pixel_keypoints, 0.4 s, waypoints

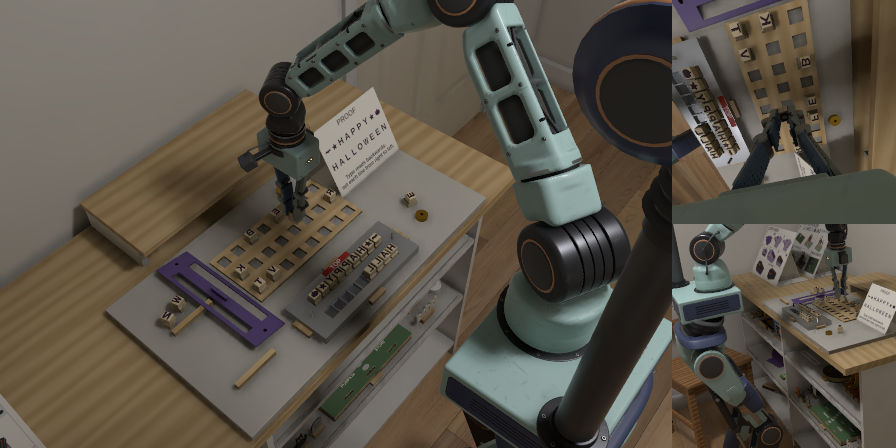R -80 -31 1352, 1 65 76, -77 -48 43, 15. Base. Camera 1095, -2 -66 -76

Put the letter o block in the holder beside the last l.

R513463430519538436507526435 B500500500
